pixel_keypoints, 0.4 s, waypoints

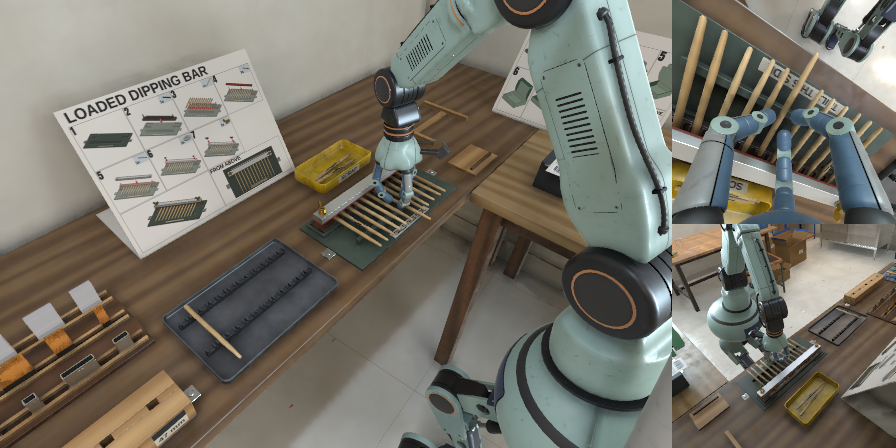R 136 -59 947, 8 79 61, -66 50 -56, 21, tips 0 -20 147, 16 9 146, -16 9 146. Base. Camera 634, 2 -73 -68

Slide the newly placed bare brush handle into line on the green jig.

R564385491568452491559464494t500502499i498499499m501499499 B500500500
